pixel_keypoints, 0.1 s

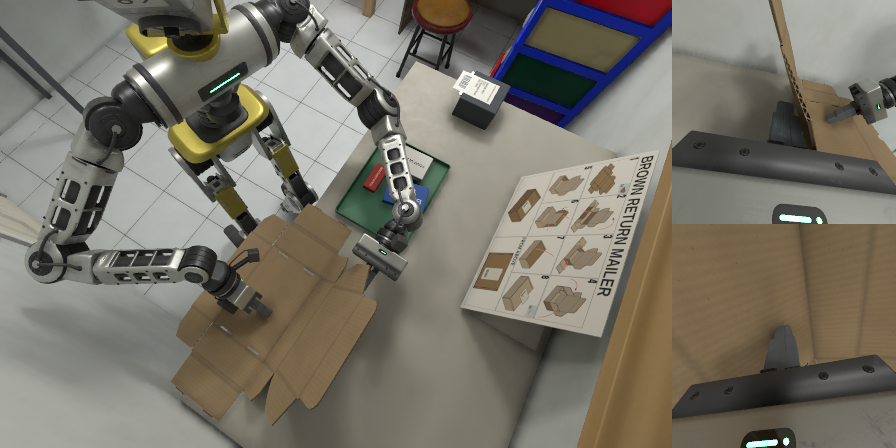R -167 207 804, 52 60 60, 65 18 -74, 0. L 39 150 715, -57 82 -12, -82 -54 19, 0. Base. Camera 1702, 1 -35 -94

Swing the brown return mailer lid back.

R396593515427626520433631514 L537521485498582488506591487 B500500500
